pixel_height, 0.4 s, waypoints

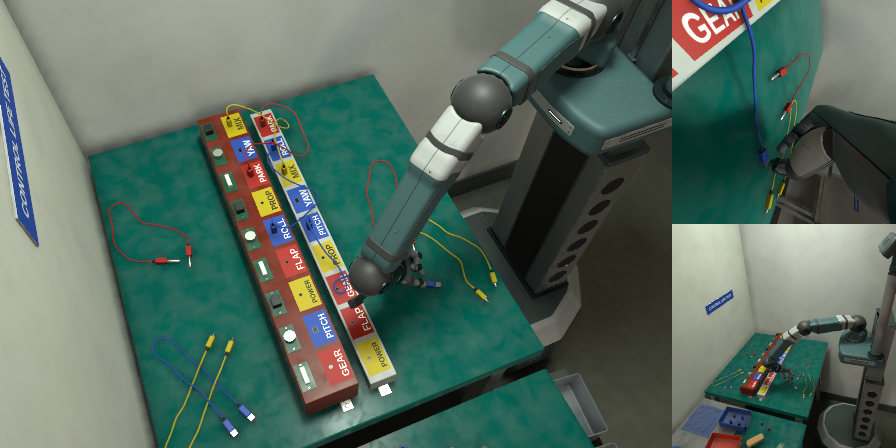R 183 1181 649, 65 76 -8, -1 11 99, 5, tips 15 32 125, 16 60 125, 6 43 74. Base. Camera 1226, 0 83 55, 100 0 0

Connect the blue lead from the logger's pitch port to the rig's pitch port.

R426276026500499501501t500500500i500500500m500500500 B500500500
